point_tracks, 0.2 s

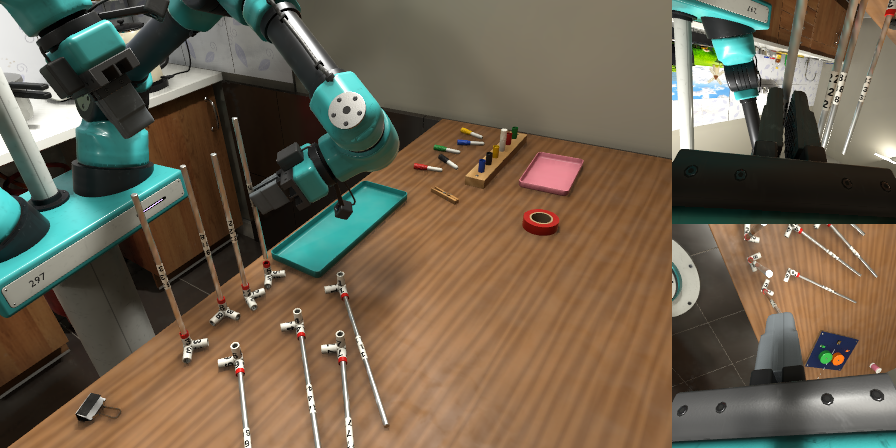R -239 -121 564, 43 77 47, 69 5 -72, 0. L -115 -40 748, -86 46 21, 9 54 -84, 7. Camera 533, -8 -83 -55
0: (62.5, 22.1, 0.508)
1: (129.8, 121.6, 0.571)
2: (136.4, 119.8, 0.557)
10: (327.9, 160.3, 0.723)
11: (261.5, 201.8, 0.736)
12: (262.2, 193.3, 0.759)

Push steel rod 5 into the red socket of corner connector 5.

0: (107.1, 16.6, 0.532)
1: (161.0, 114.2, 0.599)
2: (168.6, 113.4, 0.585)
10: (329.5, 163.7, 0.727)
11: (262.7, 202.7, 0.742)
12: (263.2, 196.2, 0.759)
